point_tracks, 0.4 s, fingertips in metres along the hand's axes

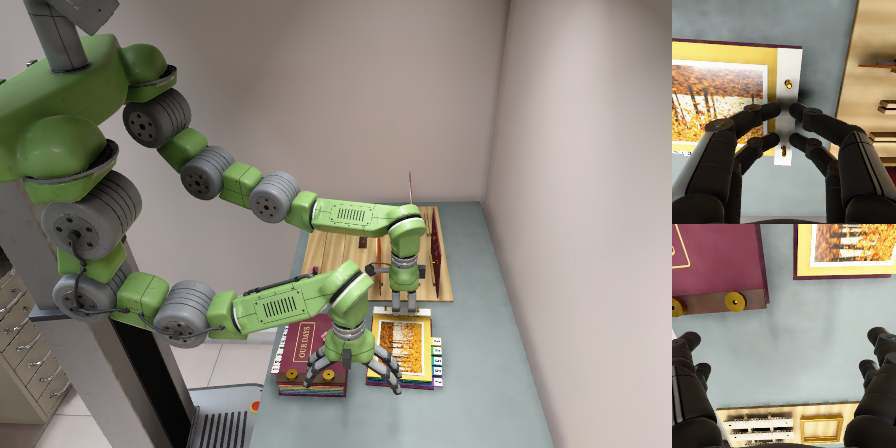R 34 312 942, 7 82 57, 99 2 -15, 126, tips 18 -88 137, 18 88 137, -18 88 137, -18 -88 138. L 166 207 1165, 7 82 57, 11 -58 81, 7, tips 18 12 145, 18 -11 145, -18 -12 145, -18 14 146. Base. Camera 904, -7 -82 -57
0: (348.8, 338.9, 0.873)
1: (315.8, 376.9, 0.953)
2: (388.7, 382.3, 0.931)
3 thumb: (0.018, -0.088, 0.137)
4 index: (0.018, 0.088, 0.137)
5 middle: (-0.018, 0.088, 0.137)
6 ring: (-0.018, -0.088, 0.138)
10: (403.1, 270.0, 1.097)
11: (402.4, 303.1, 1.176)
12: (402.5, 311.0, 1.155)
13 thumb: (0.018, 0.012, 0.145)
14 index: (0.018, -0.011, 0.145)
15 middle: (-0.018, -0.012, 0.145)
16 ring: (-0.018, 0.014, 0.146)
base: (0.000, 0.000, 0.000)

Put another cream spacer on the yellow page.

0: (348.9, 339.0, 0.873)
1: (315.9, 377.0, 0.953)
2: (388.8, 382.4, 0.931)
4 index: (0.018, 0.089, 0.137)
10: (403.1, 273.0, 1.102)
11: (402.4, 306.8, 1.179)
12: (402.5, 312.6, 1.162)
13 thumb: (0.019, 0.009, 0.145)
14 index: (0.018, -0.004, 0.143)
15 middle: (-0.018, -0.006, 0.143)
16 ring: (-0.018, 0.006, 0.143)
